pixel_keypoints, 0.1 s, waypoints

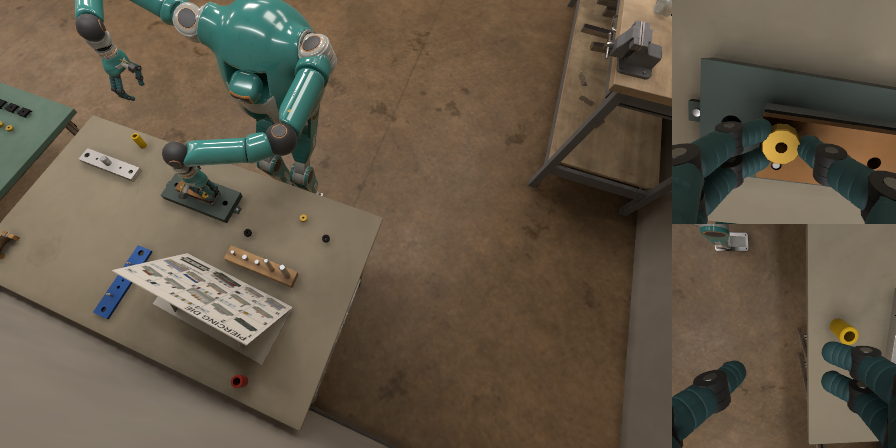R -715 -479 1228, 2 41 91, -38 85 -37, 53, tips 0 -36 145, 12 34 146, -12 34 146. L -453 -104 1197, 1 40 92, -96 -25 12, 17, tips 0 18 145, 12 -17 146, -12 -17 146. Base. Camera 1983, -2 -40 -92

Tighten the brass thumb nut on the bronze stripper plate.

R279255500306286502292311499t500500500i500501500m500501500 L356426500367451501371457499t500487495i500510496m500511496 B501500500
